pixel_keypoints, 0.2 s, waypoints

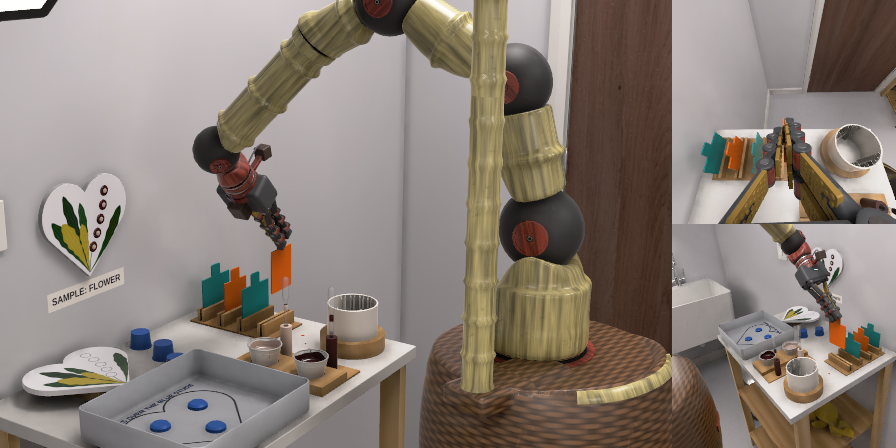R -109 22 2039, 34 54 77, 86 14 -49, 2. Camera 785, 0 -96 -28

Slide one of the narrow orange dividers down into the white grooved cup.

R487465461494515466502517469
